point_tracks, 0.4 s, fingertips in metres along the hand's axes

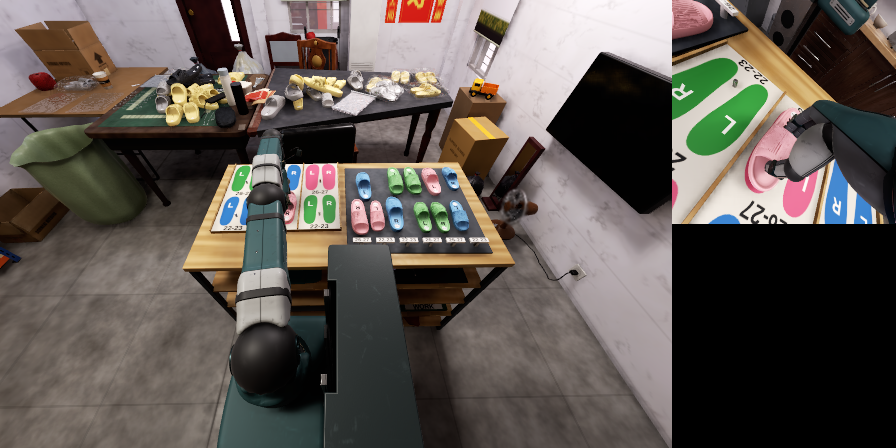R -196 -104 991, 6 46 89, 2 89 -46, 31, tips 15 20 124, 20 67 125, 4 66 125. Base. Head -90 50. Camera 746, 0 -64 -77
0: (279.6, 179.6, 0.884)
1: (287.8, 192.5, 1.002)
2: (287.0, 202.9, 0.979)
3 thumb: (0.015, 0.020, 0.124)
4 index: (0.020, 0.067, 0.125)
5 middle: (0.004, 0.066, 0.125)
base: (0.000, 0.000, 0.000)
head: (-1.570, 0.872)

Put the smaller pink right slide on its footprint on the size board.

0: (279.3, 179.2, 0.883)
1: (287.6, 191.4, 1.003)
2: (286.6, 203.3, 0.976)
3 thumb: (0.015, 0.016, 0.125)
4 index: (0.020, 0.071, 0.125)
5 middle: (0.004, 0.070, 0.125)
